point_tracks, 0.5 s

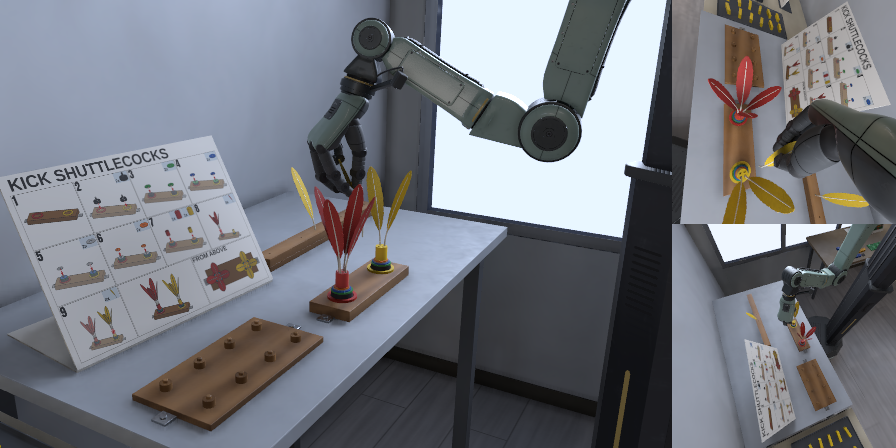R 27 -72 1231, 28 87 42, -89 39 -22, 0, tips 19 47 149, 31 65 150, 8 65 150, -13 49 76. Base. Camera 1344, 1 -95 -31
0: (331.3, 123.7, 1.181)
1: (354.2, 182.0, 1.233)
2: (344.5, 186.0, 1.228)
3: (0.019, 0.047, 0.149)
4: (0.031, 0.065, 0.150)
5: (0.008, 0.065, 0.150)
6: (-0.013, 0.049, 0.076)
base: (0.000, 0.000, 0.000)

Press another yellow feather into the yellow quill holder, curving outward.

0: (344.9, 127.2, 1.167)
1: (367.8, 185.6, 1.220)
2: (358.1, 189.9, 1.215)
3: (0.019, 0.050, 0.149)
4: (0.030, 0.064, 0.149)
5: (0.008, 0.064, 0.149)
